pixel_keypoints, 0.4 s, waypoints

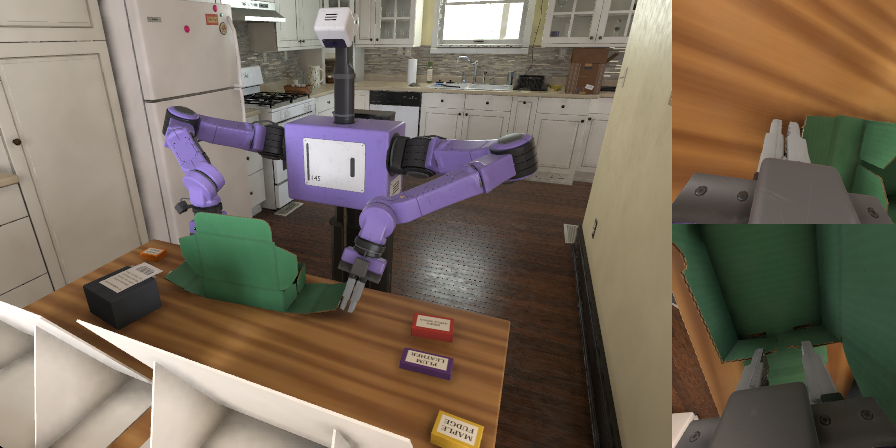R -305 95 1062, 1 93 37, -30 35 -89, 40. L 28 181 950, -32 94 11, -93 -34 17, 7. Base. Camera 582, -1 -91 -41

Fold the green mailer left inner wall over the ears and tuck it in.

R373495503386552507370570502 L524538498500609498513617497 B500500500
